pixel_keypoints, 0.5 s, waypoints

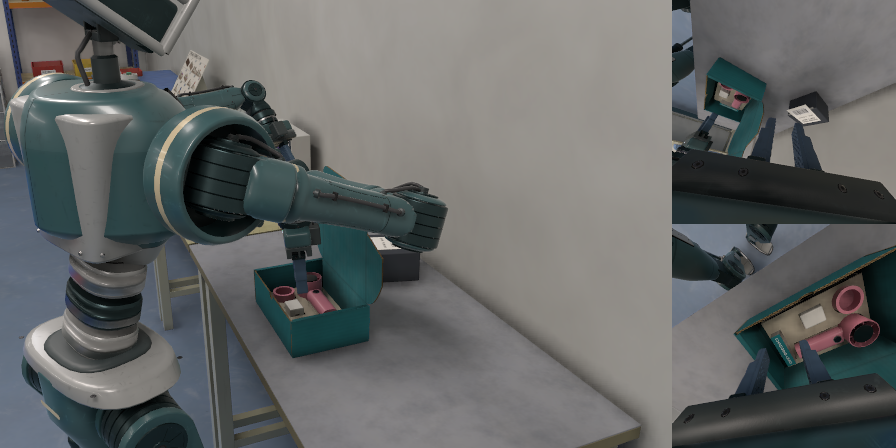R -68 111 1312, 8 93 36, -14 -35 93, 43. L -113 -127 1625, 45 89 -11, 68 -27 68, 24. Base. Camera 706, -1 -93 -36

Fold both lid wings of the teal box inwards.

R458498500 L430355500 B475573404
